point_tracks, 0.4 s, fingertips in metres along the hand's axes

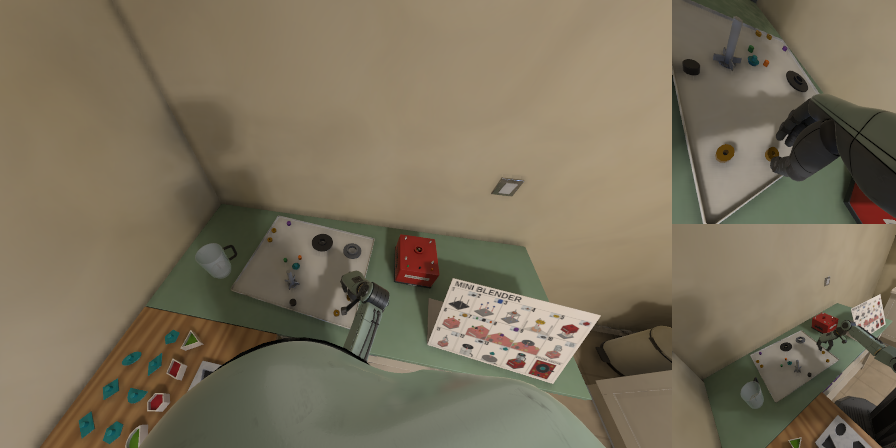R 58 290 929, 0 65 76, -35 -71 61, 30, tips 20 32 149, 30 80 150, 8 80 150, -14 48 80. Base. Head -29 49. Camera 953, 0 -65 -76
0: (350.5, 279.5, 0.839)
1: (351.4, 298.4, 0.914)
2: (346.8, 287.6, 0.945)
3 thumb: (0.020, 0.032, 0.149)
4 index: (0.030, 0.080, 0.150)
5 middle: (0.008, 0.080, 0.150)
6 ring: (-0.014, 0.048, 0.080)
base: (0.000, 0.000, 0.000)
head: (-0.499, 0.861)

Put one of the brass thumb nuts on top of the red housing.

0: (350.5, 279.9, 0.842)
1: (351.4, 298.6, 0.918)
2: (346.8, 287.9, 0.948)
3 thumb: (0.019, 0.032, 0.149)
5 middle: (0.008, 0.081, 0.150)
